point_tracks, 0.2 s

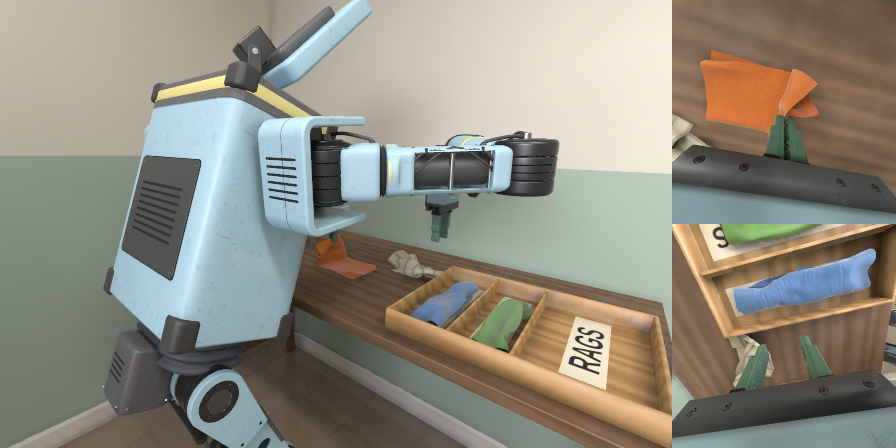R 287 31 902, -3 97 22, -65 15 -74, 45. L -9 49 1163, -3 98 22, -75 -16 64, 3. Base. Camera 1246, 2 -97 -22
0: (443.1, 191.0, 0.876)
1: (443.5, 232.3, 0.926)
2: (433.8, 236.5, 0.878)
10: (333.4, 203.6, 1.137)
11: (330.1, 236.2, 1.170)
12: (335.0, 237.5, 1.156)
base: (0.000, 0.000, 0.000)

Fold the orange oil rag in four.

0: (443.1, 191.1, 0.876)
1: (443.5, 232.3, 0.926)
2: (433.8, 236.5, 0.878)
10: (335.9, 204.8, 1.130)
11: (331.8, 237.4, 1.166)
12: (336.5, 238.8, 1.152)
